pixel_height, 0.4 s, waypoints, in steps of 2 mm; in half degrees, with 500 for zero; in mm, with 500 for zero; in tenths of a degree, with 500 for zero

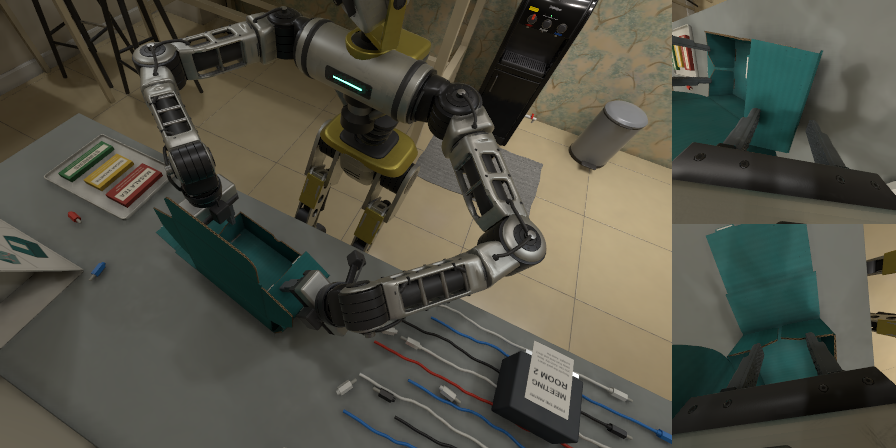R -207 648 408, 1 100 0, 59 -1 81, 60. L -21 633 244, -46 82 34, 66 58 -48, 65. Base. Camera 1579, 7 83 56, 100 -8 0

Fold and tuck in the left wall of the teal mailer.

R218231459500500500501 L281290466491501487491 B500500500
